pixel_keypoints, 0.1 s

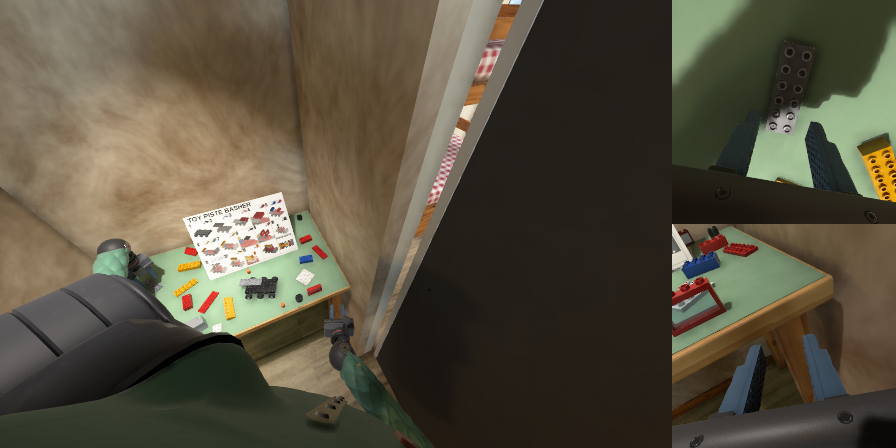R 4 355 942, -8 -43 90, 100 0 8, 35. L -807 243 963, -1 71 71, 43 -64 64, 41. Base. Head 25 45. Camera 912, 0 -70 -71

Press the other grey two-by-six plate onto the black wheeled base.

R503661500 L299564520322578519309595520 E499500
